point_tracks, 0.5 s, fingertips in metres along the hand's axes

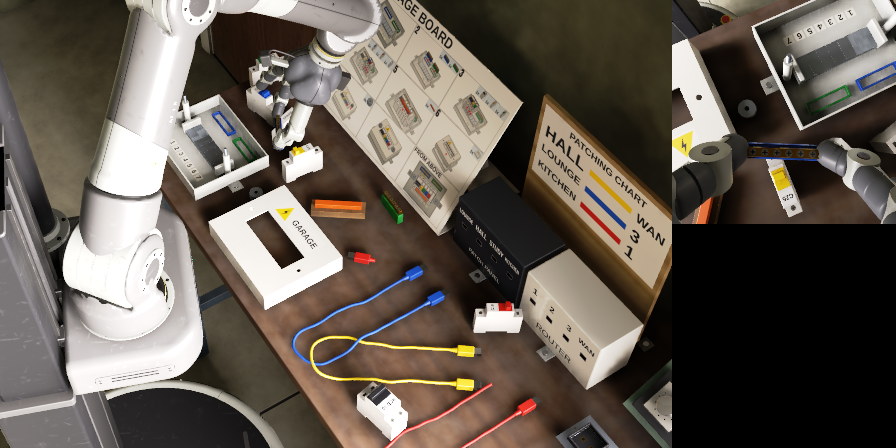R -100 -182 1889, -45 58 68, -7 -78 62, 51, tips 0 -39 176, 30 95 176, 0 35 178, -30 95 176. Camera 1521, 0 -62 -79
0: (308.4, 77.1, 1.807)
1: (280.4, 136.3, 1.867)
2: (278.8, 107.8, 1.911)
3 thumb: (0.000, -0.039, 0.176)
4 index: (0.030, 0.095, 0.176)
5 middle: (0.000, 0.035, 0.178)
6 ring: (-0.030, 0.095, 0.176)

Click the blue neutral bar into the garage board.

0: (256.3, 38.5, 1.878)
1: (238.1, 99.9, 1.933)
2: (227.5, 80.4, 1.965)
3 thumb: (0.000, -0.029, 0.174)
4 index: (0.030, 0.094, 0.176)
5 middle: (0.000, 0.021, 0.175)
